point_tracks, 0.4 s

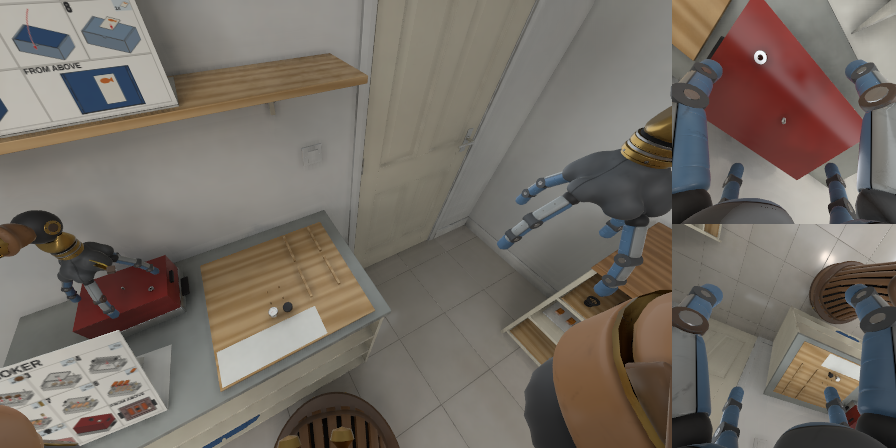R 436 24 480, 0 66 75, -99 9 -8, 195, tips 0 -110 179, 109 0 179, 0 109 179, -109 0 179. L -717 195 800, 0 66 75, 45 67 -59, 195, tips 0 110 179, 110 0 179, 0 -110 179, -110 0 179. Base. Camera 905, 0 -66 -75
0: (608.8, 188.5, 0.390)
1: (607.0, 230.1, 0.489)
2: (506.1, 240.9, 0.472)
3: (0.000, -0.110, 0.179)
4: (0.109, 0.000, 0.179)
5: (0.000, 0.109, 0.179)
6: (-0.109, 0.000, 0.179)
10: (87.5, 262.7, 0.710)
11: (112.3, 311.9, 0.736)
12: (117.9, 257.8, 0.863)
13: (0.000, 0.110, 0.179)
14: (0.110, 0.000, 0.179)
15: (0.000, -0.110, 0.179)
16: (-0.110, 0.000, 0.179)
base: (0.000, 0.000, 0.000)

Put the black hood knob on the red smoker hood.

0: (608.7, 188.5, 0.390)
1: (607.0, 230.0, 0.489)
2: (506.0, 240.9, 0.472)
10: (87.0, 259.4, 0.696)
11: (113.2, 306.8, 0.728)
12: (117.2, 257.0, 0.844)
13: (0.000, 0.098, 0.179)
14: (0.098, 0.000, 0.179)
15: (0.000, -0.098, 0.179)
16: (-0.098, 0.000, 0.179)
